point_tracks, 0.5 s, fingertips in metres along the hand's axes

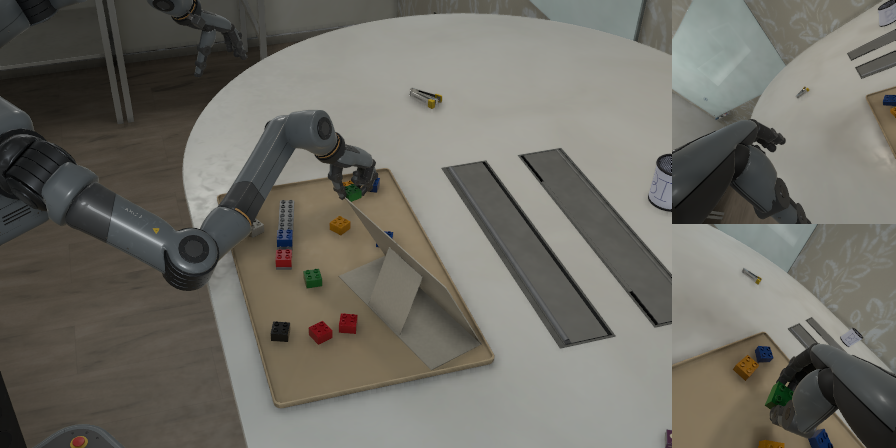R 32 -73 1872, 1 79 62, 85 -33 41, 25, tips 16 26 123, 25 68 125, 6 68 124, -13 42 57. L -254 -354 1934, 0 79 62, -68 45 -58, 96, tips 17 13 122, 29 -106 123, 6 -107 125, -18 -107 121. Camera 2225, 0 -79 -62
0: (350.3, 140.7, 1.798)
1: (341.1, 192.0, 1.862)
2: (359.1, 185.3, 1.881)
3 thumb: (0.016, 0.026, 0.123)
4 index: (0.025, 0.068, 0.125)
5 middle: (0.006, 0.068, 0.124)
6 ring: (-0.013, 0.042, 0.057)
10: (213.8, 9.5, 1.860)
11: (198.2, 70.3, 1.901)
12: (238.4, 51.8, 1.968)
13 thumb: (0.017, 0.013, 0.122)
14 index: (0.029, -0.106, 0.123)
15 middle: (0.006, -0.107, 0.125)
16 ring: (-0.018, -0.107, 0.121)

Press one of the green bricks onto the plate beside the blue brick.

0: (306.8, 143.8, 1.773)
1: (300.6, 193.1, 1.845)
2: (314.9, 191.4, 1.849)
3 thumb: (0.021, 0.062, 0.108)
4 index: (0.023, 0.048, 0.118)
5 middle: (0.006, 0.050, 0.117)
6 ring: (-0.013, 0.042, 0.056)
